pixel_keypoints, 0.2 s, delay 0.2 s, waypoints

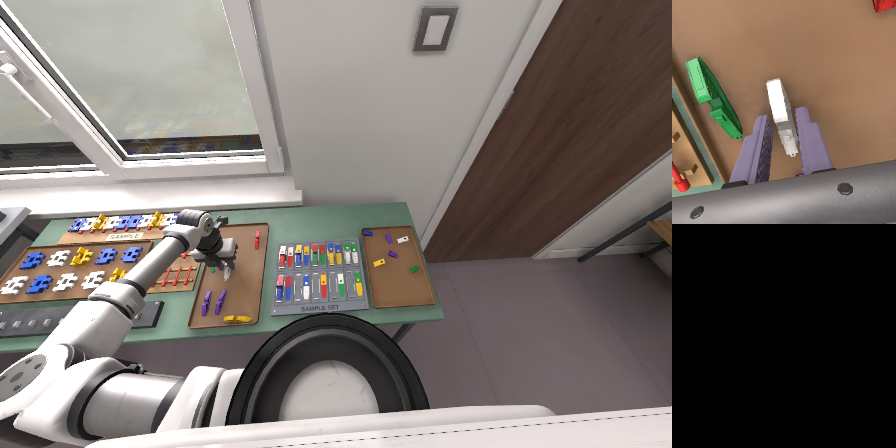R -350 135 772, -2 61 79, 100 -7 7, 23. Base. Camera 720, 0 -61 -79

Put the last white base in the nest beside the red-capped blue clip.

R376531500388562502393561499 B499500500
